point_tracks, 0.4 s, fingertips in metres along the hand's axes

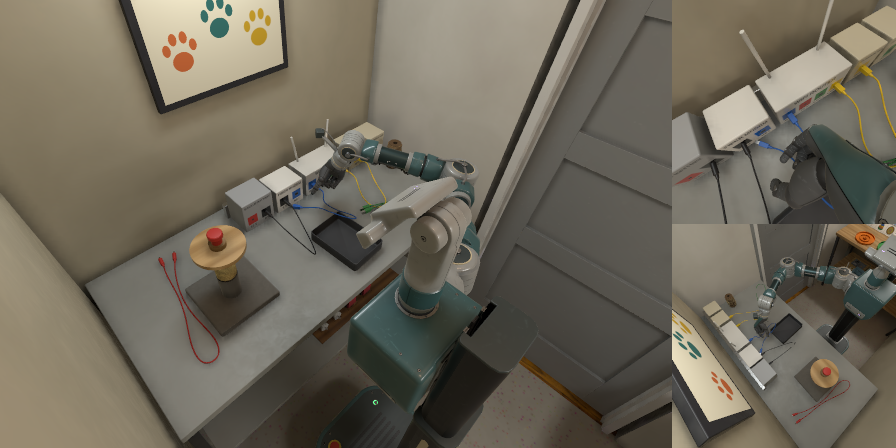R -71 -116 1264, -58 78 25, 7 -26 96, 14, tips 15 27 124, 15 67 126, 6 44 74, -10 40 66, -21 39 60. Base. Camera 961, 2 -69 -73
0: (334.4, 159.3, 1.234)
1: (313.2, 189.5, 1.248)
2: (314.4, 187.7, 1.280)
3 thumb: (0.015, 0.027, 0.124)
4 index: (0.015, 0.067, 0.126)
5 middle: (0.006, 0.044, 0.074)
6 ring: (-0.010, 0.040, 0.066)
7 little: (-0.021, 0.039, 0.060)
base: (0.000, 0.000, 0.000)

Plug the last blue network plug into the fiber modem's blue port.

0: (328.8, 158.4, 1.226)
1: (311.6, 190.4, 1.257)
2: (311.3, 186.5, 1.287)
